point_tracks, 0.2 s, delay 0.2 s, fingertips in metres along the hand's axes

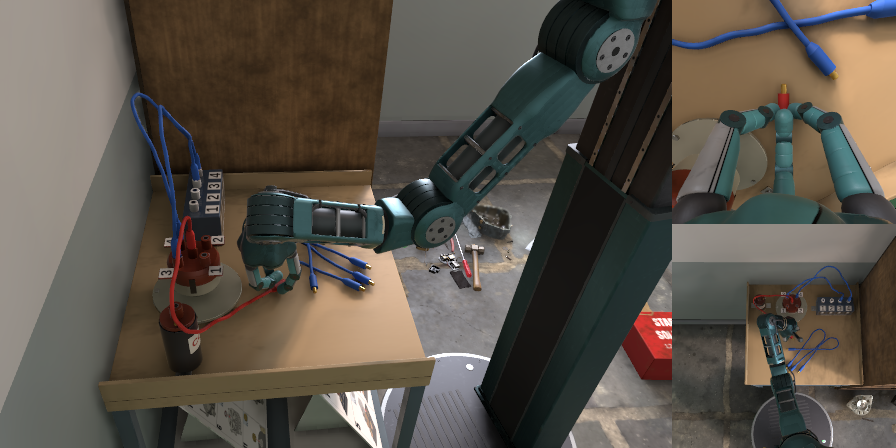R -111 110 962, 3 71 70, 37 65 -67, 10, tips 0 -14 153, 11 6 154, 12 -7 130. Base. Camera 705, 5 -79 -62
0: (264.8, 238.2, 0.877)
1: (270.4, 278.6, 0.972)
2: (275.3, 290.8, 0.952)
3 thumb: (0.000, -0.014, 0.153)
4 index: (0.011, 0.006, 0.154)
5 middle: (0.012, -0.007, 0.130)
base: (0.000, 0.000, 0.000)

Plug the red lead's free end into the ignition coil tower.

0: (267.3, 231.2, 0.868)
1: (270.7, 275.2, 0.958)
2: (274.0, 283.3, 0.945)
3 thumb: (0.000, 0.000, 0.146)
4 index: (-0.007, -0.004, 0.143)
5 middle: (0.011, -0.007, 0.130)
